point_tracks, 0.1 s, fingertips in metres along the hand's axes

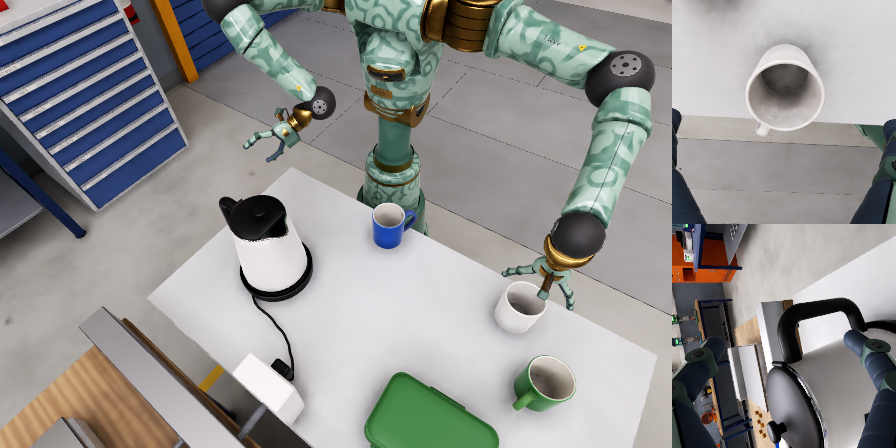R -169 -157 838, -79 53 30, 48 23 85, 64, tips 0 -38 96, 0 37 97. L 362 120 690, 7 61 79, -79 -45 41, 83, tips 0 58 92, 0 -57 92. Camera 823, -7 -60 -79
0: (299.5, 118.0, 0.802)
1: (245.0, 144.0, 0.803)
2: (269.8, 158.8, 0.874)
3 thumb: (0.000, -0.038, 0.096)
4 index: (0.000, 0.037, 0.097)
10: (562.0, 253.6, 0.595)
11: (507.4, 275.3, 0.711)
12: (565.1, 304.9, 0.669)
13 thumb: (0.000, 0.058, 0.092)
14 index: (0.000, -0.057, 0.092)

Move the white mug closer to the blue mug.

0: (298.0, 128.1, 0.842)
1: (245.4, 152.8, 0.826)
2: (265.2, 165.8, 0.903)
10: (561.9, 253.4, 0.595)
11: (507.3, 275.0, 0.711)
12: (565.0, 304.7, 0.669)
13 thumb: (0.000, 0.059, 0.091)
